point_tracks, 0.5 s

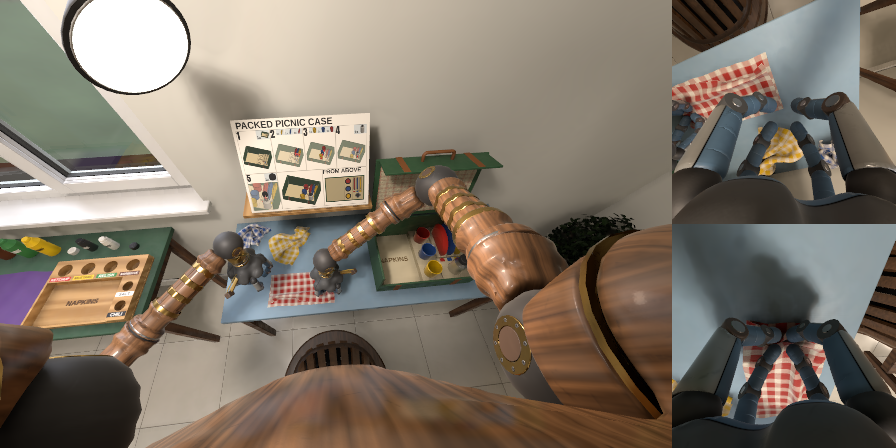R -38 275 1002, 0 53 85, -62 66 -42, 18, tips 0 -19 174, 19 0 175, 0 18 175, -19 0 175. L -314 214 893, 0 54 84, -86 44 -28, 36, tips 0 28 179, 28 0 179, 0 -28 179, -28 0 179. Base. Camera 1007, 0 -54 -84
0: (325.6, 275.4, 0.900)
1: (329.3, 281.2, 1.010)
2: (323.9, 287.7, 0.994)
3: (0.000, -0.019, 0.174)
4: (0.019, 0.000, 0.175)
5: (0.000, 0.018, 0.175)
6: (-0.019, 0.000, 0.175)
10: (246.1, 265.2, 0.791)
11: (249.4, 280.2, 0.885)
12: (262.8, 273.1, 0.900)
13: (0.000, 0.028, 0.179)
14: (0.028, 0.000, 0.179)
15: (0.000, -0.028, 0.179)
16: (-0.028, 0.000, 0.179)
base: (0.000, 0.000, 0.000)

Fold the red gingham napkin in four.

0: (325.4, 275.5, 0.903)
1: (328.6, 282.0, 1.011)
2: (324.3, 287.2, 0.998)
3: (0.000, -0.017, 0.174)
4: (0.011, 0.000, 0.171)
5: (0.000, 0.011, 0.171)
6: (-0.012, 0.000, 0.171)
10: (246.1, 265.1, 0.792)
11: (249.4, 280.1, 0.885)
12: (262.8, 273.1, 0.901)
14: (0.027, 0.000, 0.179)
15: (0.000, -0.027, 0.179)
16: (-0.027, 0.000, 0.179)
